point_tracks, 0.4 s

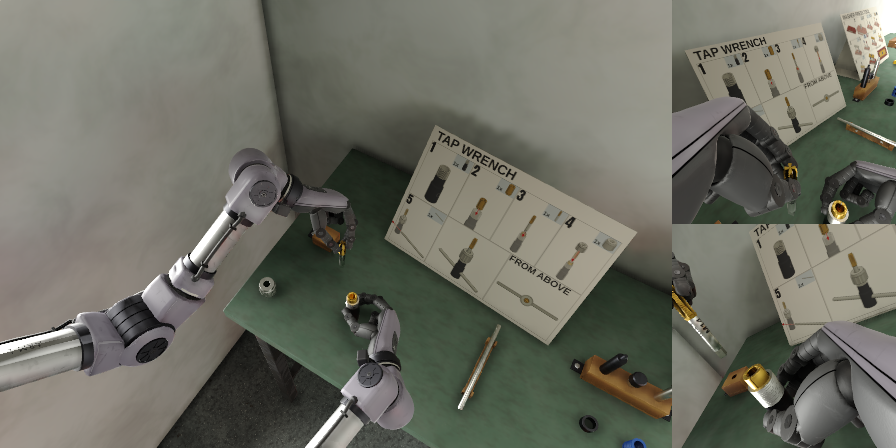R 39 170 1012, -63 -33 70, 71 -61 36, 22, tips 16 27 124, 22 63 125, 5 64 125, -12 43 56, -28 41 51. L 11 37 934, 29 84 47, -88 42 -22, 6, tips 15 -35 124, 21 -57 126, 5 -55 125, -12 -42 56, -28 -39 52. Base. Camera 1011, -2 -54 -84
0: (395.6, 333.7, 0.928)
1: (346.7, 311.9, 1.004)
2: (360.8, 298.5, 1.019)
3: (0.016, 0.027, 0.124)
4: (0.022, 0.063, 0.125)
5: (0.005, 0.064, 0.125)
6: (-0.012, 0.043, 0.056)
7: (-0.028, 0.041, 0.051)
10: (322.1, 187.9, 0.878)
11: (334.8, 245.6, 0.931)
12: (346.8, 239.7, 0.937)
13: (0.015, -0.035, 0.124)
14: (0.021, -0.057, 0.126)
15: (0.005, -0.055, 0.125)
16: (-0.012, -0.042, 0.056)
17: (-0.028, -0.039, 0.052)
base: (0.000, 0.000, 0.000)

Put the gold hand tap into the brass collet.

0: (394.3, 336.9, 0.934)
1: (348.2, 313.2, 1.013)
2: (357.3, 304.5, 1.023)
3: (0.017, 0.066, 0.106)
4: (0.020, 0.042, 0.117)
5: (0.005, 0.044, 0.115)
10: (338.6, 212.4, 0.836)
11: (346.5, 271.9, 0.890)
12: (356.8, 268.6, 0.892)
13: (0.017, -0.049, 0.120)
14: (0.020, -0.047, 0.122)
15: (0.005, -0.049, 0.122)
17: (-0.027, -0.039, 0.052)
